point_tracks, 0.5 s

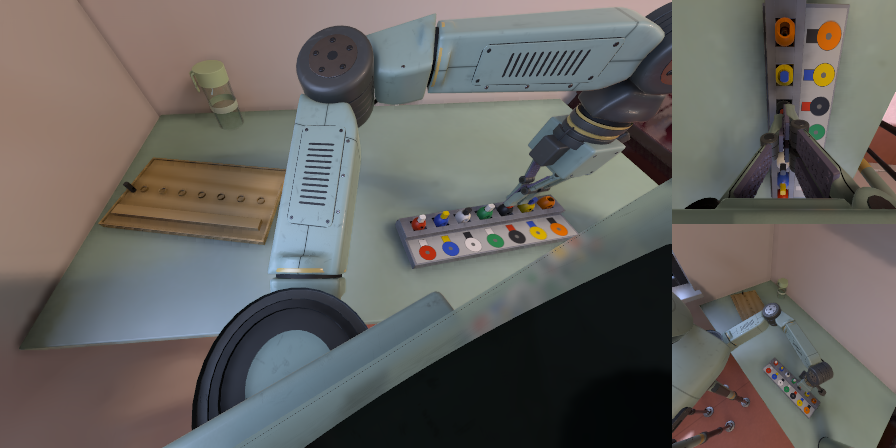R 361 -54 444, 0 54 84, 19 82 -53, 0. Base. Head -27 57. Camera 428, 0 -54 -84
0: (569.8, 145.2, 0.344)
1: (513.7, 191.8, 0.450)
2: (520.0, 199.5, 0.439)
base: (0.000, 0.000, 0.000)
head: (-0.469, 0.998)

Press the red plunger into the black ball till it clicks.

0: (558.1, 157.0, 0.363)
1: (506.6, 199.0, 0.469)
2: (512.4, 206.5, 0.458)
